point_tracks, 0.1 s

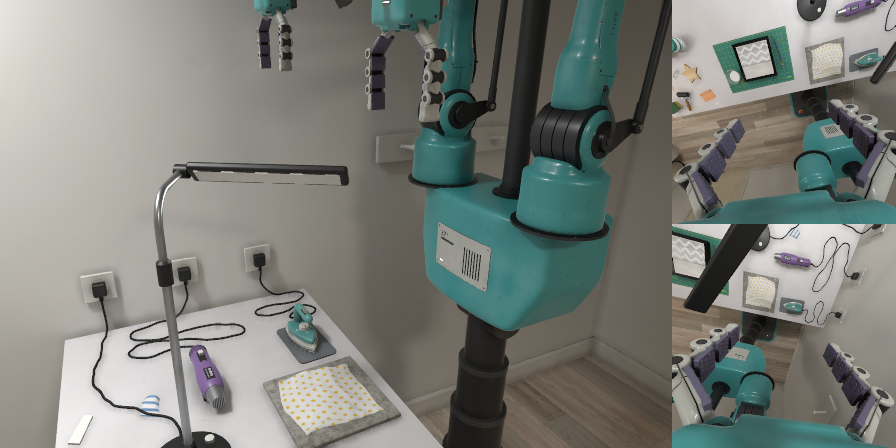R -125 -318 1006, 1 94 35, -43 -31 85, 116. L 85 -144 647, 1 94 35, -43 -31 85, 116. Camera 1523, 0 -94 -34
0: (271.2, 5.1, 0.964)
1: (285.3, 70.2, 0.948)
2: (264.2, 67.4, 1.064)
10: (403.2, 15.8, 0.606)
11: (374.0, 108.3, 0.705)
12: (429.6, 120.8, 0.590)

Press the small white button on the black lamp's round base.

0: (271.6, 17.6, 0.972)
1: (285.6, 82.5, 0.955)
2: (264.5, 78.4, 1.071)
10: (403.0, 15.4, 0.606)
11: (373.7, 107.9, 0.705)
12: (429.3, 120.3, 0.590)
